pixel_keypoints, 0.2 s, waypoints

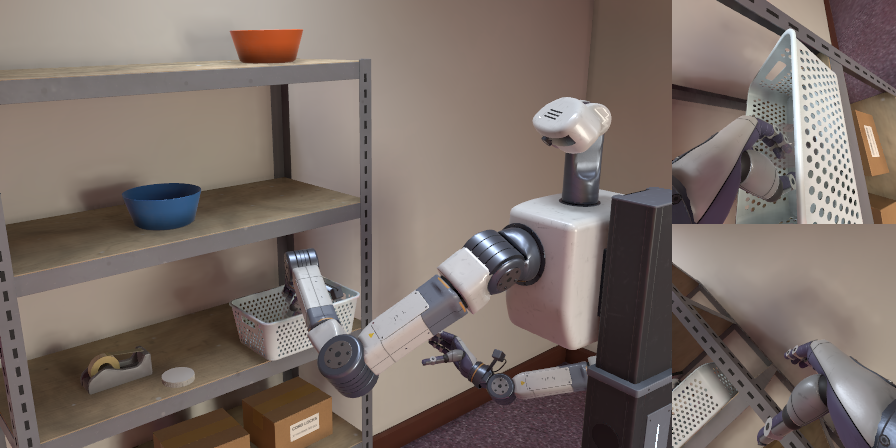R 242 325 1791, -99 -11 6, 12 -59 80, 96, tips 15 -12 123, 21 106 124, 4 106 125, -13 107 122, -28 104 102. L -113 234 1708, -41 83 39, -32 26 -91, 26, tips 15 -26 124, 23 -68 125, 6 -68 125, -10 -40 66, -21 -39 60. Base. Camera 1562, -2 -96 -27

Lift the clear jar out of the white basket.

Ri500500500r500500500 L474580500452640502457631498t500496500i500504500m500505500r500500501l500500501
